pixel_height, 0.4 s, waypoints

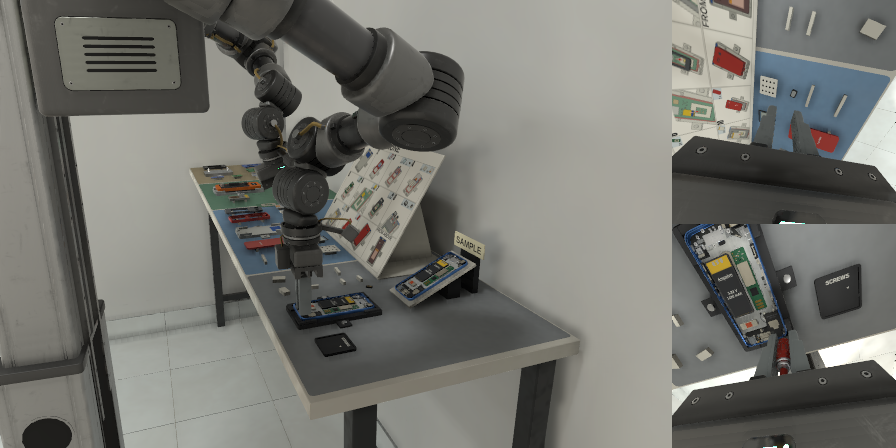R -58 391 802, 0 100 0, 26 0 -97, 15. L -95 297 1141, 32 94 15, -90 35 -26, 22. Base. Camera 430, 0 29 96, 100 0 0

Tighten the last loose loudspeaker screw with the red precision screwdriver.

R303305037500617500486 L295205133 B500500500
